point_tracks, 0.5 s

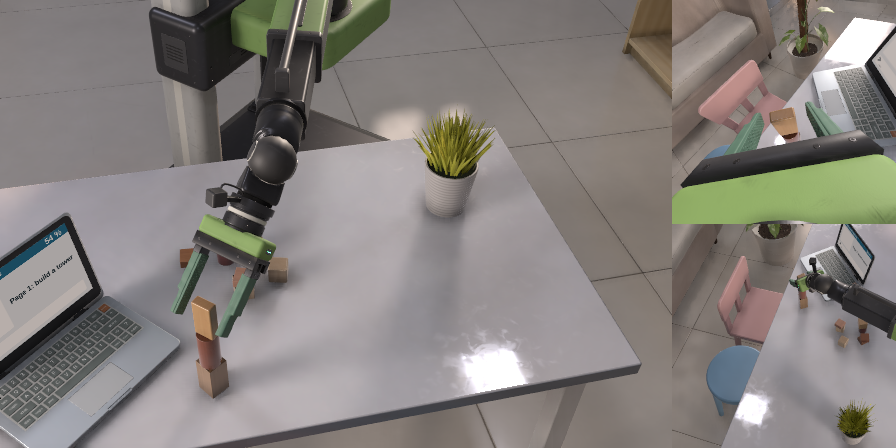R -200 139 1215, -41 91 -3, -86 -37 36, 72. Camera 1622, 3 -73 -68
0: (234.0, 242.5, 1.218)
1: (225.9, 329.2, 1.199)
2: (176.4, 303.5, 1.232)

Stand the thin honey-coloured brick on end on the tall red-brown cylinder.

0: (242.9, 232.6, 1.232)
1: (245.1, 323.3, 1.203)
2: (175.7, 288.2, 1.250)
